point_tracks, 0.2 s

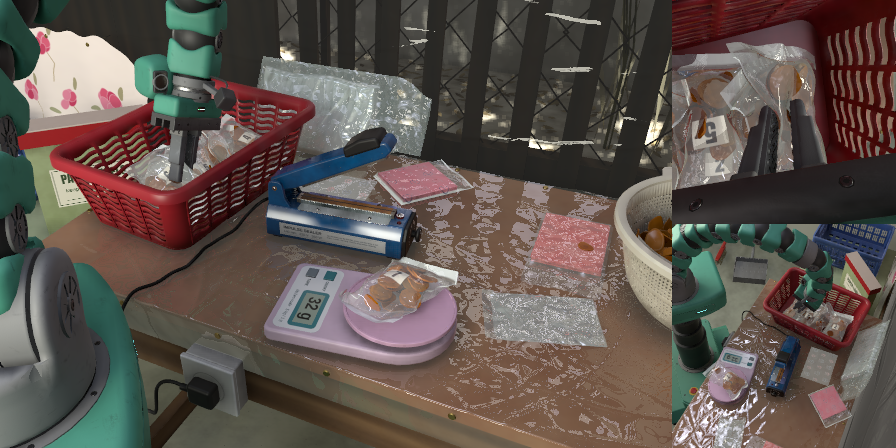R -247 -81 1052, -17 96 23, -46 13 -88, 12. Camera 584, -1 -84 -54
0: (189.2, 96.8, 1.024)
1: (186.7, 171.6, 1.066)
2: (173.0, 172.9, 1.037)

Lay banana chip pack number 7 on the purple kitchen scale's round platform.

0: (189.2, 96.9, 1.024)
1: (186.6, 171.8, 1.066)
2: (173.3, 173.0, 1.038)
